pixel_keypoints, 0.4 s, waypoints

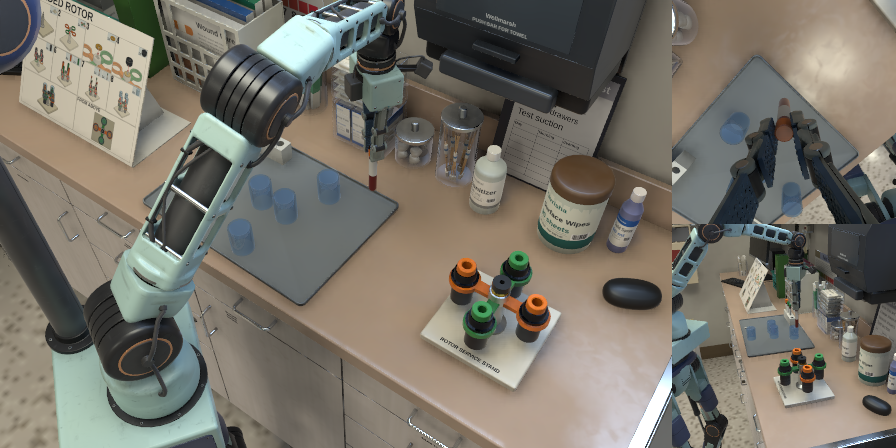R 70 -143 1249, 2 66 75, 36 70 -62, 17. Base. Camera 1077, -3 -66 -75

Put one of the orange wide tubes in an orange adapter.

R603350419593423424602439425 B500500500
